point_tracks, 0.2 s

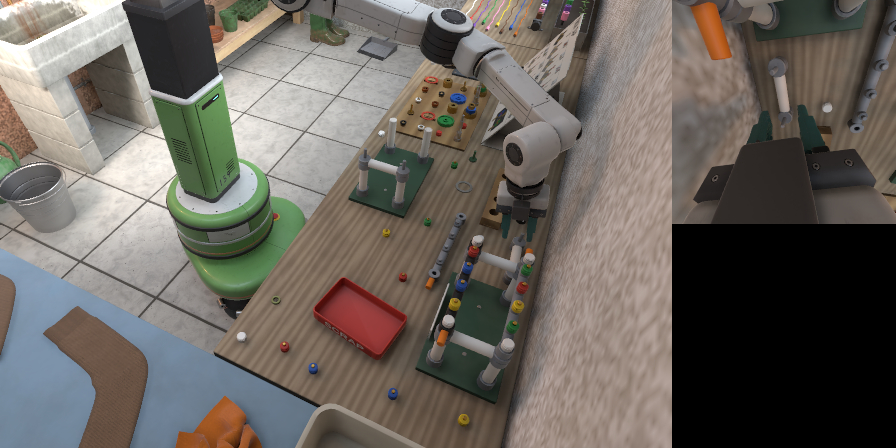R 398 18 983, 17 71 68, -92 -13 38, 39. Base. Camera 837, 1 -68 -74
0: (522.6, 189.2, 0.902)
1: (531.1, 233.0, 0.972)
2: (502.5, 229.3, 0.994)
base: (0.000, 0.000, 0.000)

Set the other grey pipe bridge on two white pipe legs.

0: (523.3, 195.3, 0.911)
1: (532.3, 239.0, 0.979)
2: (503.9, 234.7, 1.003)
